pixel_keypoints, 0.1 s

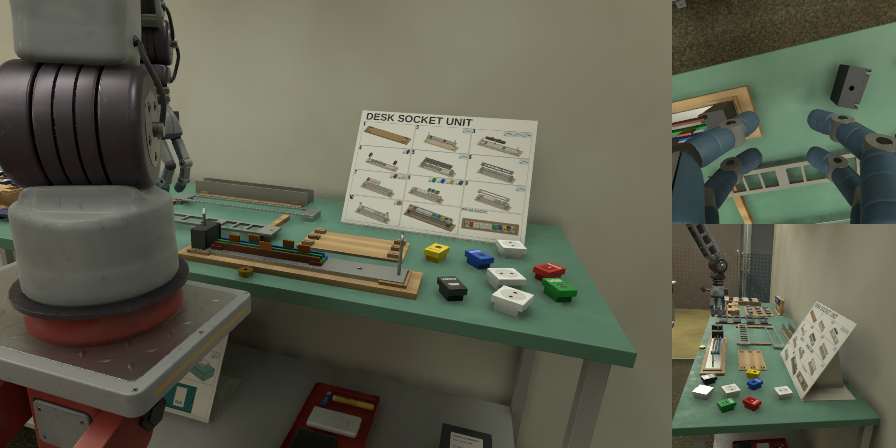R -334 -75 832, -3 95 30, -88 -17 44, 40, tips 18 -28 147, 18 28 146, -18 28 146, -18 -28 146. Base. Camera 322, 4 -95 -30

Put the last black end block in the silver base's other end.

R293354521308452519292446521t500500500i500500500m500501500r500500500 B500500500
